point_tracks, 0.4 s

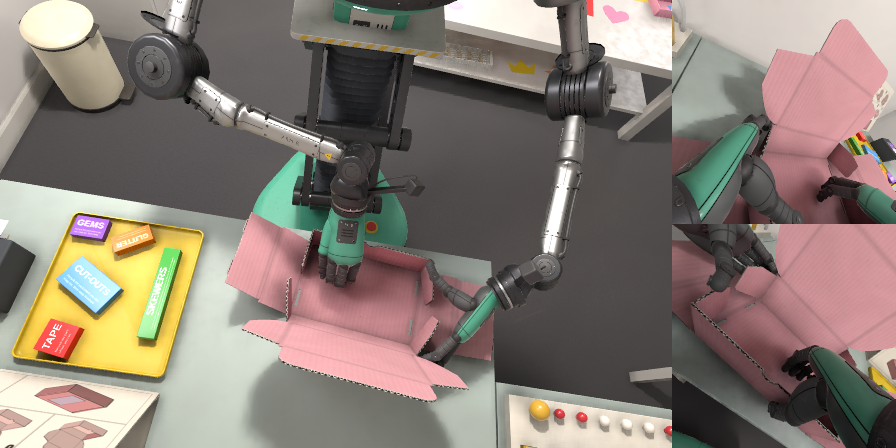R 20 65 795, -9 31 95, -9 94 -32, 50, tips 17 22 126, 20 87 125, 4 88 125, -12 87 122, -27 89 109. L 137 151 716, -92 -13 37, 21 -96 19, 96, tips 16 37 106, 20 -130 107, 4 -132 107, -13 -132 104, -31 -125 83. Base. Camera 1524, 10 -42 -90
0: (353.7, 239.4, 0.682)
1: (346.7, 239.2, 0.806)
2: (343.9, 274.2, 0.784)
3: (0.017, 0.022, 0.126)
4: (0.020, 0.087, 0.125)
5: (0.004, 0.088, 0.125)
6: (-0.012, 0.087, 0.122)
7: (-0.027, 0.089, 0.109)
10: (486.0, 325.1, 0.672)
11: (419.1, 277.1, 0.727)
12: (407.5, 343.6, 0.706)
13: (0.016, 0.037, 0.106)
14: (0.020, -0.130, 0.107)
15: (0.004, -0.132, 0.107)
16: (-0.013, -0.132, 0.104)
17: (-0.031, -0.125, 0.083)
base: (0.000, 0.000, 0.000)

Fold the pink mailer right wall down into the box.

0: (351.9, 243.4, 0.689)
1: (344.8, 244.8, 0.811)
2: (342.5, 271.7, 0.795)
3: (0.017, 0.035, 0.124)
4: (0.021, 0.087, 0.125)
5: (0.003, 0.087, 0.126)
6: (-0.012, 0.088, 0.122)
10: (474.1, 322.2, 0.677)
11: (412.1, 270.8, 0.735)
12: (395.1, 335.0, 0.711)
13: (0.015, 0.037, 0.106)
14: (0.021, -0.129, 0.107)
15: (0.004, -0.131, 0.108)
16: (-0.013, -0.131, 0.105)
17: (-0.031, -0.125, 0.084)
